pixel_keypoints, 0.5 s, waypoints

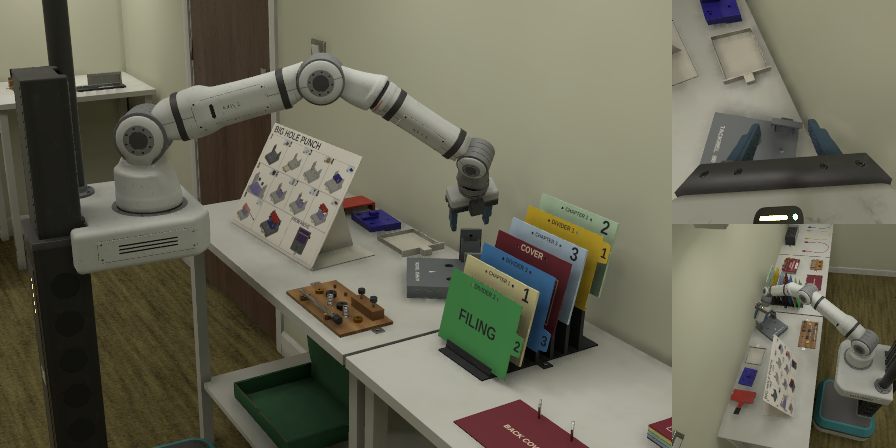R 314 -5 2110, 6 61 79, 97 -21 9, 68. Base. Camera 850, 0 -94 -34

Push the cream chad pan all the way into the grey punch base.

R625433507609503495629476511 B500500500
